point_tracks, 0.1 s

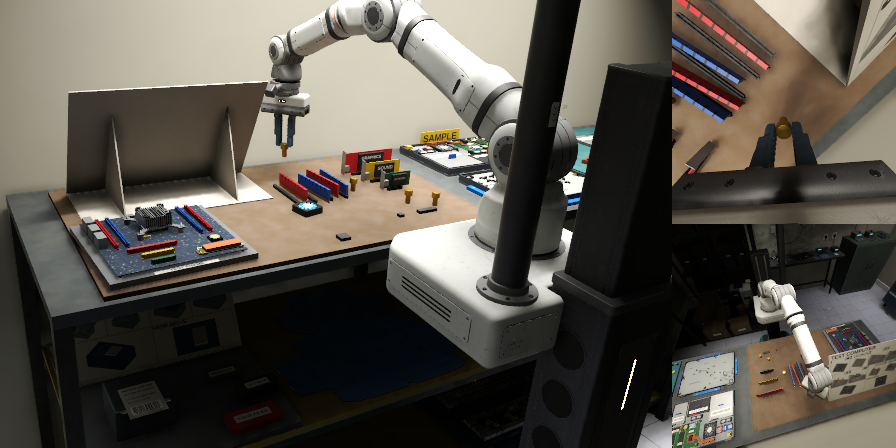R -128 -207 1689, -5 92 40, -96 -16 23, 18. Base. Camera 1430, 6 -92 -39
0: (284.7, 92.5, 1.642)
1: (290.8, 141.2, 1.685)
2: (276.3, 139.2, 1.694)
base: (0.000, 0.000, 0.000)

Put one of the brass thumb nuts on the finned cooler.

0: (294.2, 86.9, 1.599)
1: (299.4, 136.8, 1.644)
2: (286.1, 135.3, 1.650)
